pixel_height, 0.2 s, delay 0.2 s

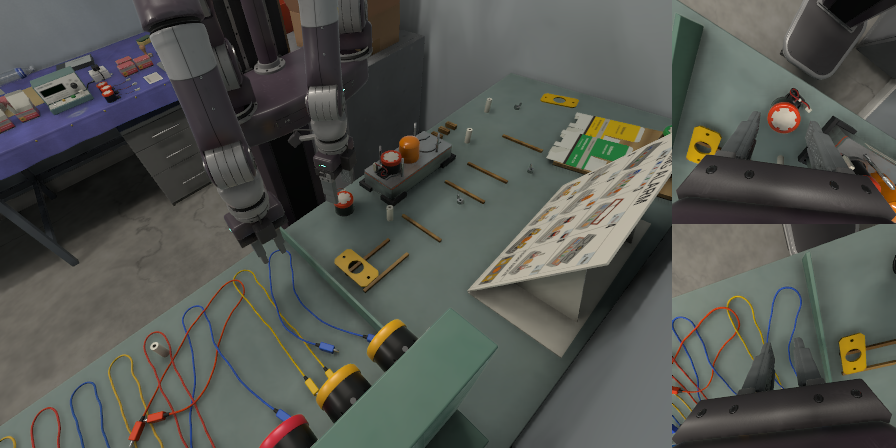R -200 517 390, 0 100 0, 83 0 56, 29. L -62 543 582, 0 100 0, 49 0 87, 64. Base. Camera 618, -10 75 65, 99 13 0

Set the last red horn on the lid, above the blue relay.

R270249101 L342195050500499500500 B500500500
